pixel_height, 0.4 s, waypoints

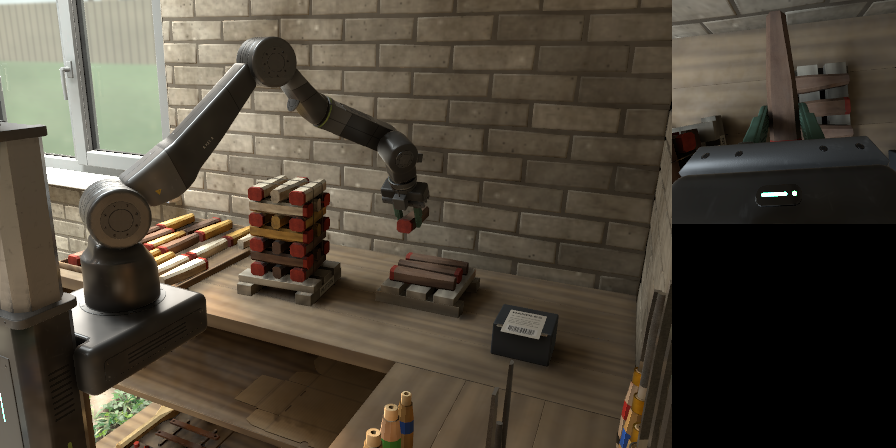R 196 427 1449, 21 88 43, 89 1 -45, 39. Base. Camera 625, 0 29 96, 100 -1 0

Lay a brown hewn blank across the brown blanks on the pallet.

R438246149500500499487 B500500500
